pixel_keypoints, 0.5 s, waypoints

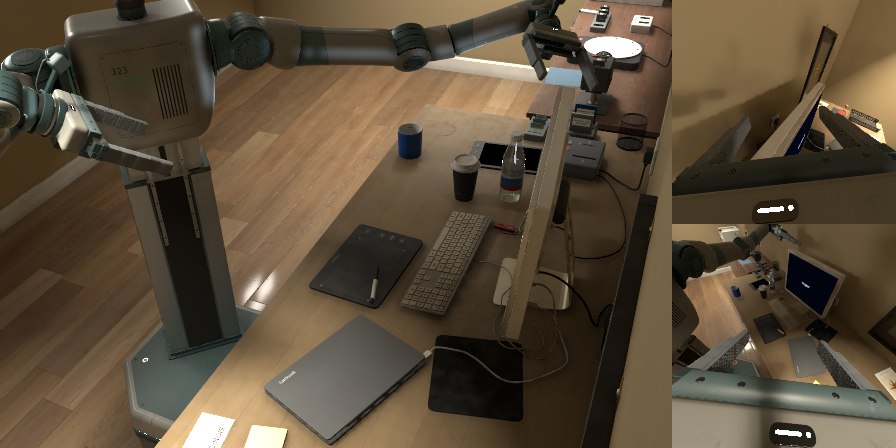R -320 -134 1218, 71 19 68, 48 57 -66, 128. L 535 -334 1624, 8 79 -61, -95 -13 -29, 128. Camera 1199, -6 -81 -59

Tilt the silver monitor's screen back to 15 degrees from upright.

R266435552 L710293536
